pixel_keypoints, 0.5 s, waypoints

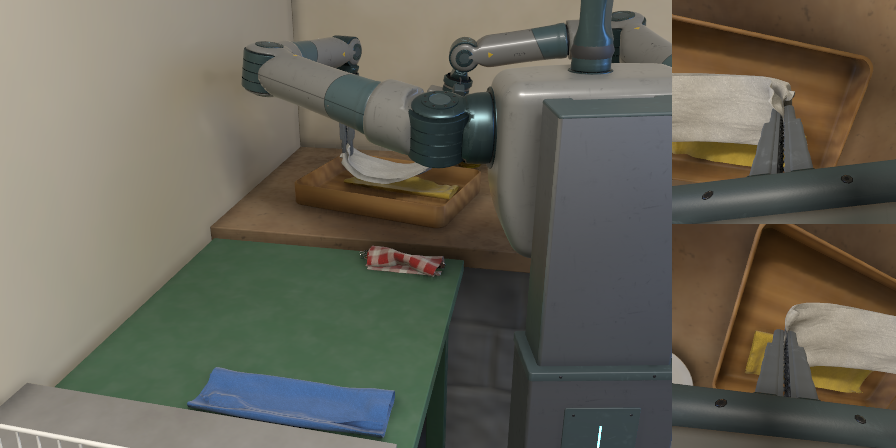R 261 -173 1728, -16 87 47, -95 -27 18, 3. L 31 -195 1802, 4 90 43, -98 -4 17, 3. Base. Camera 694, -4 -92 -39

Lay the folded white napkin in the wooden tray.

R603334497599403499587398502 L506320524505384525509385524 B500500499
